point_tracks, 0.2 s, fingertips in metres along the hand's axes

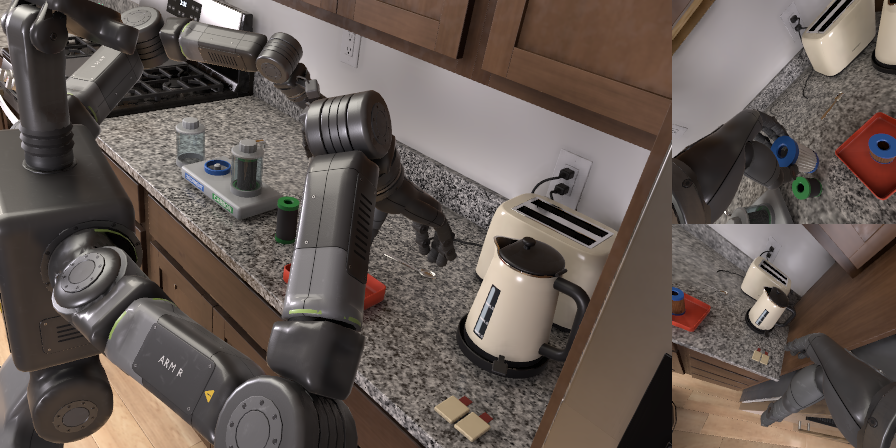R 72 44 790, -12 85 51, 85 -18 49, 96, tips 15 -12 123, 21 106 124, 4 106 125, -13 107 122, -28 104 102. L -29 -155 1293, -11 85 51, -86 18 -48, 41, tips 15 -19 124, 21 -75 126, 4 -75 125, -13 -69 122, -28 -70 109. Base. Camera 1702, 11 -85 -51
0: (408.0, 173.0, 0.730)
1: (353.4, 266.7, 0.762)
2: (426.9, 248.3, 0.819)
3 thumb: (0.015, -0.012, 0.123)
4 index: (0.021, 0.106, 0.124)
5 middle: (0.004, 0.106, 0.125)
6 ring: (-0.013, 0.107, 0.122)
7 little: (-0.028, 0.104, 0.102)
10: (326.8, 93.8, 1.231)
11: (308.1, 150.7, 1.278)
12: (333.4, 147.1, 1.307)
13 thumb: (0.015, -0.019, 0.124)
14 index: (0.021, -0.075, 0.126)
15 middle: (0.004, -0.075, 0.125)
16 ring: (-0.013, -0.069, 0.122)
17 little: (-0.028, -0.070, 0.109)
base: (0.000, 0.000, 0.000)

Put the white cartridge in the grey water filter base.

0: (407.6, 172.5, 0.730)
1: (353.1, 266.3, 0.762)
2: (426.6, 247.9, 0.819)
10: (309.9, 80.8, 1.259)
11: (295.4, 136.8, 1.308)
12: (313.4, 133.6, 1.334)
13 thumb: (0.016, -0.040, 0.119)
14 index: (0.020, -0.061, 0.123)
15 middle: (0.004, -0.066, 0.123)
